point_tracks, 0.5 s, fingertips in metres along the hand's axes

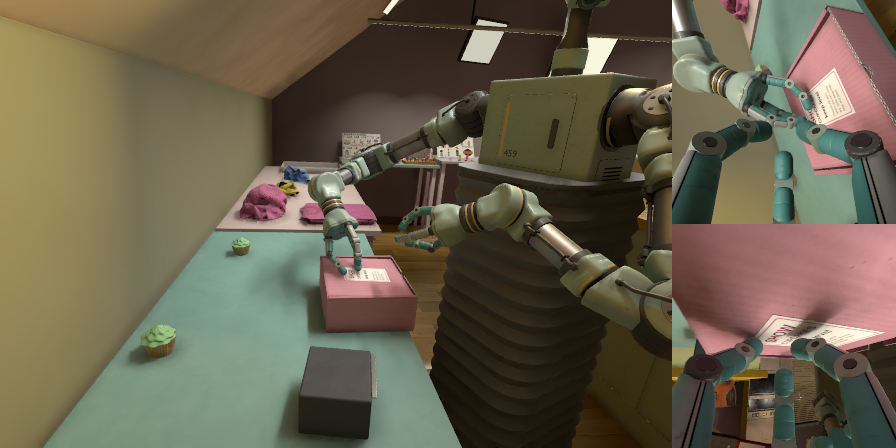R 46 99 889, 33 85 -42, 93 -36 0, 27, tips 0 -31 152, 20 4 149, -12 7 147. L 160 27 820, -70 24 67, 60 70 38, 26, tips 0 21 147, 18 -11 147, -18 -10 146. Base. Camera 480, 4 -95 -30
0: (337.4, 222.0, 0.939)
1: (344.4, 265.8, 0.889)
2: (362.0, 259.0, 0.889)
3 thumb: (0.000, -0.031, 0.152)
4 index: (0.020, 0.004, 0.149)
5 middle: (-0.012, 0.007, 0.147)
10: (451.7, 222.2, 0.740)
11: (409.2, 241.5, 0.829)
12: (398.7, 227.9, 0.812)
13 thumb: (0.000, 0.021, 0.147)
14 index: (0.018, -0.011, 0.147)
15 middle: (-0.018, -0.010, 0.146)
base: (0.000, 0.000, 0.000)

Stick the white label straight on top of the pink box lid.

0: (346.7, 229.2, 0.949)
1: (357.0, 271.8, 0.899)
2: (368.9, 267.2, 0.899)
3 thumb: (0.000, -0.014, 0.147)
4 index: (0.012, 0.007, 0.147)
10: (454.8, 218.1, 0.731)
11: (411.5, 238.0, 0.821)
12: (400.9, 224.1, 0.803)
14 index: (0.019, -0.011, 0.147)
15 middle: (-0.018, -0.011, 0.146)
